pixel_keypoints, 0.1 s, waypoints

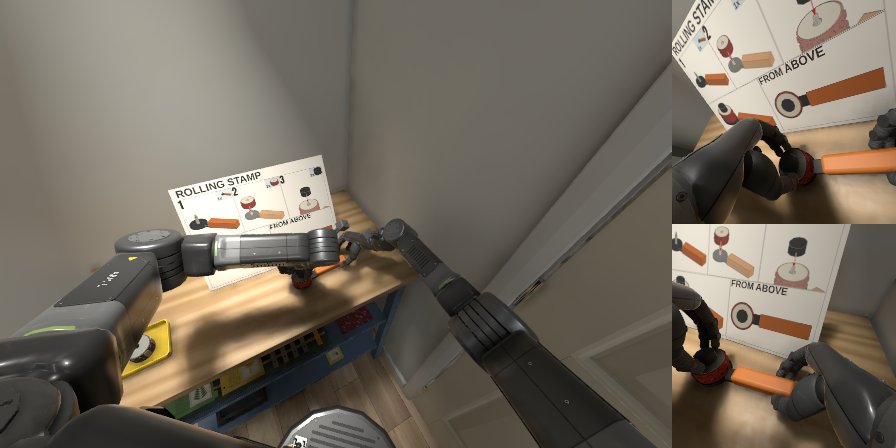R 11 112 787, -50 77 40, -47 -63 62, 23, tips 15 28 124, 23 65 125, 6 66 125, -11 43 56, -22 42 50. L -103 134 717, 0 70 71, 81 42 -42, 32, tips 15 -23 124, 24 -70 125, 6 -71 125, -10 -40 66, -22 -39 59. Base. Camera 659, 0 -70 -71

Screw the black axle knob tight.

R523508500505556507500547495t503522493i499489497m500491497r500499500l500500500 L458528501469574503458563498t500495500i500505500m500505500r500500499l501500500 B500500500
